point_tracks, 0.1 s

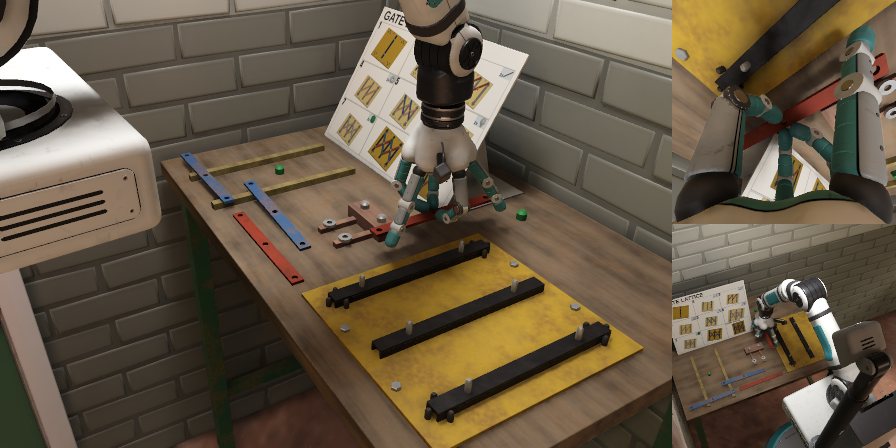R 148 -14 931, 1 86 52, -49 -45 75, 16, tips 0 -17 132, 97 -31 142, 8 14 132, -8 14 133, -100 -33 139. Base. Camera 512, 0 -86 -52
0: (439.2, 140.1, 0.870)
1: (440.2, 219.0, 0.918)
2: (425.5, 208.5, 0.945)
3: (0.000, -0.017, 0.132)
4: (0.097, -0.031, 0.142)
5: (0.008, 0.014, 0.132)
6: (-0.008, 0.014, 0.133)
7: (-0.100, -0.033, 0.139)
base: (0.000, 0.000, 0.000)

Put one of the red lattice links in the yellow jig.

0: (442.0, 133.7, 0.829)
1: (438.8, 214.5, 0.883)
2: (431.1, 207.6, 0.900)
3: (0.000, -0.005, 0.123)
4: (0.100, -0.032, 0.140)
5: (0.005, 0.004, 0.125)
6: (-0.005, 0.004, 0.125)
7: (-0.096, -0.031, 0.142)
